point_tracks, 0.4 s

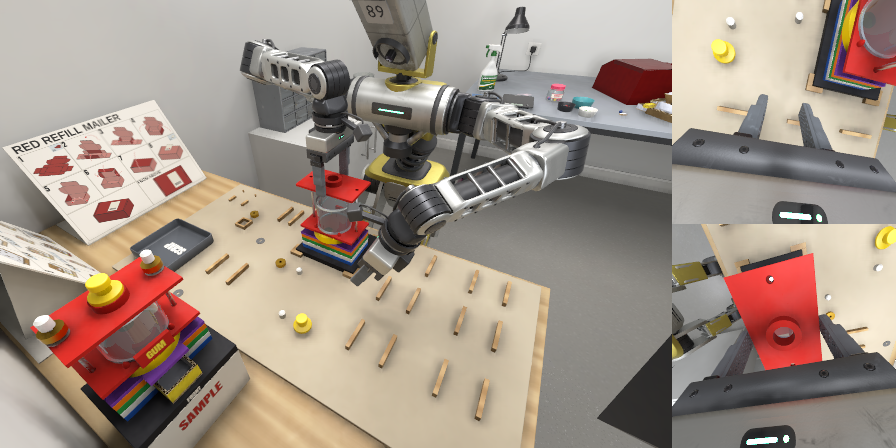R -7 -96 699, 3 78 62, -52 54 -66, 87. L 55 93 629, -37 55 75, 52 -55 66, 42. Base. Camera 1398, -3 -78 -62
0: (329.7, 126.9, 0.624)
1: (343.9, 169.2, 0.734)
2: (318.6, 190.9, 0.664)
10: (393.2, 238.9, 0.539)
11: (369.5, 260.2, 0.649)
12: (355.2, 280.2, 0.608)
base: (0.000, 0.000, 0.000)

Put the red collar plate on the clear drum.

0: (329.6, 134.4, 0.635)
1: (343.4, 175.2, 0.744)
2: (318.9, 196.9, 0.675)
